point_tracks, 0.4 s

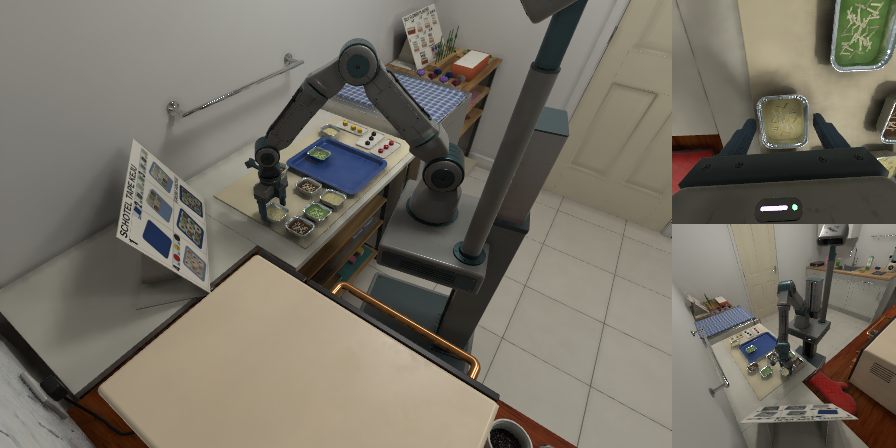R -205 -47 1246, -3 72 69, 54 -57 62, 83. Base. Camera 872, 3 -72 -69
0: (269.4, 179.4, 1.163)
1: (262.4, 217.4, 1.214)
2: (282.6, 200.3, 1.278)
base: (0.000, 0.000, 0.000)

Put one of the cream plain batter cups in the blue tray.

0: (269.6, 180.1, 1.165)
1: (264.2, 216.6, 1.221)
2: (281.1, 202.2, 1.275)
